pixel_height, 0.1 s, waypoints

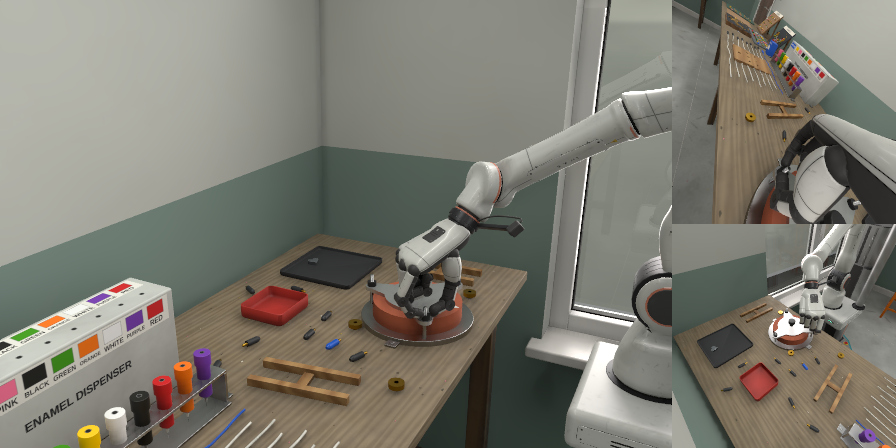R 168 588 1131, -5 100 -3, -93 -6 -36, 2, tips 25 49 154, 26 83 158, 9 61 92, -14 58 82, -31 58 74. Base. Camera 648, 0 33 95, 100 1 0

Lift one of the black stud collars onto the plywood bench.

R424314063499500500498t501513494i502485492m500502497r500502497l500501498 B500500500
